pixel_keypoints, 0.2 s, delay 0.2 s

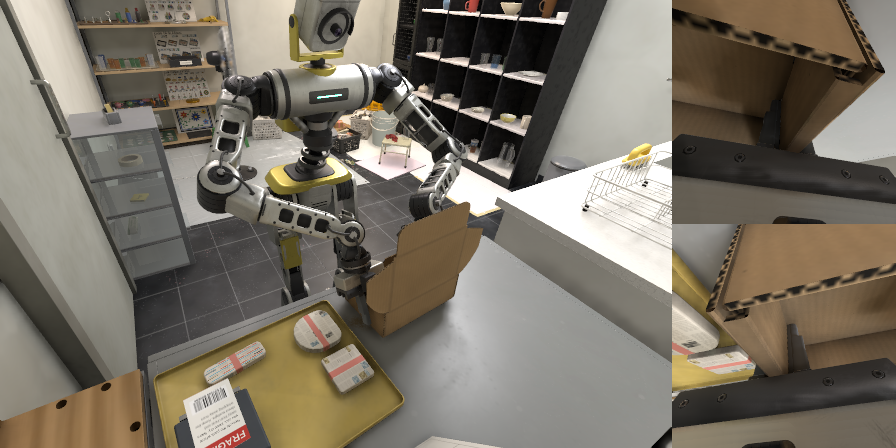R 79 216 783, 24 95 18, 83 -30 47, 10. L 271 151 882, 25 95 17, 83 -30 46, 10. Base. Camera 1451, 2 -82 -57

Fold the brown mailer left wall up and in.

R524577487529657481544643492 L595529491610588497599599488 B500500500
